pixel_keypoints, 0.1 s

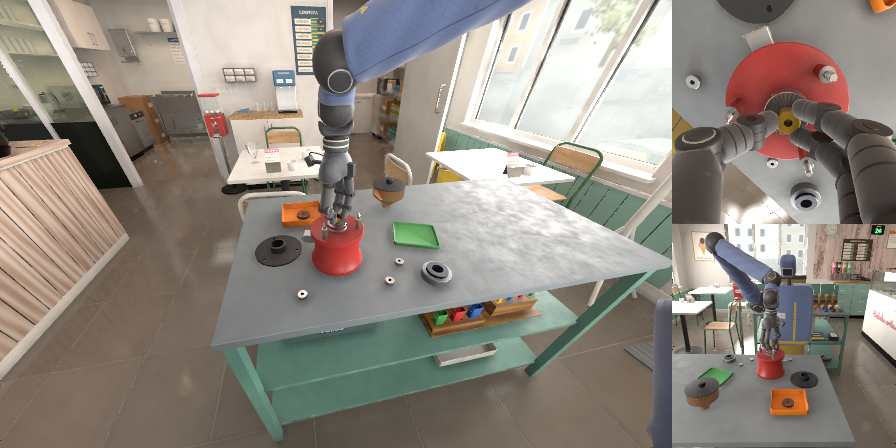R 0 -26 619, 0 82 57, 49 -50 72, 11, tips 0 -16 176, 15 17 178, -15 17 178. Camera 1336, 0 -82 -57

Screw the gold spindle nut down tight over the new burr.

R499423500496486508501483493t500511496i500490496m500490497
